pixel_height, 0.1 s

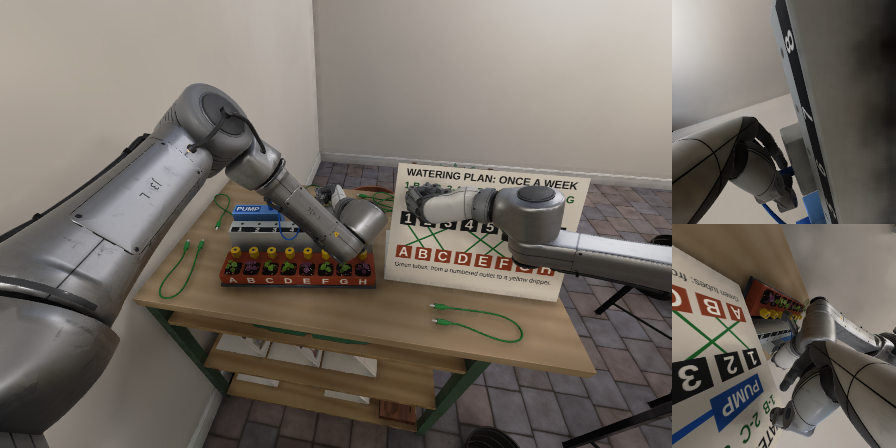R 192 372 520, -18 16 97, -93 30 -22, 14, tips 15 29 134, 17 72 135, 7 47 80, -11 44 71. L -77 480 605, -88 36 31, -32 1 -95, 2, tips 17 -37 122, 19 -62 123, 7 -48 68, -11 -46 60. Base. Head 10 42. Camera 602, 0 67 74, 100 0 0

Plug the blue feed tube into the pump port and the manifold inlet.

R418190231500500500499t500500500i500500500m499500500r500500500 L308204123500500500501t500501499i500497500m500500500r500500500 B500500500
